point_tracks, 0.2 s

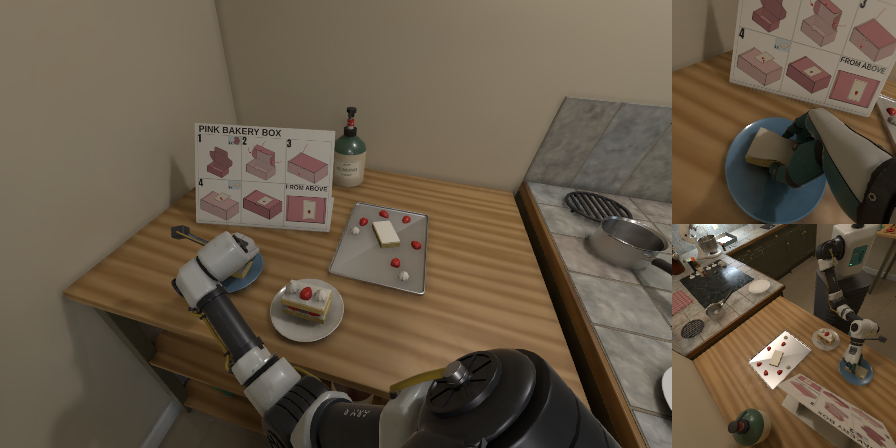R -278 101 745, -41 60 68, 23 -66 72, 25, tips 15 20 124, 15 76 126, 6 43 73, -10 40 65, -21 39 58. Base. Head -45 37. Camera 1446, 3 -77 -63
0: (236.5, 235.2, 0.663)
1: (223.8, 268.3, 0.729)
2: (232.4, 255.3, 0.761)
3: (0.015, 0.020, 0.124)
4: (0.015, 0.076, 0.126)
5: (0.006, 0.043, 0.073)
6: (-0.010, 0.040, 0.065)
7: (-0.021, 0.039, 0.058)
base: (0.000, 0.000, 0.000)
head: (-0.778, 0.654)

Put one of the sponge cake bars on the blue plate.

0: (236.5, 235.2, 0.663)
1: (223.3, 269.0, 0.727)
2: (232.8, 254.7, 0.762)
3: (0.015, 0.015, 0.125)
4: (0.015, 0.080, 0.126)
6: (-0.010, 0.040, 0.066)
7: (-0.021, 0.039, 0.059)
head: (-0.776, 0.654)
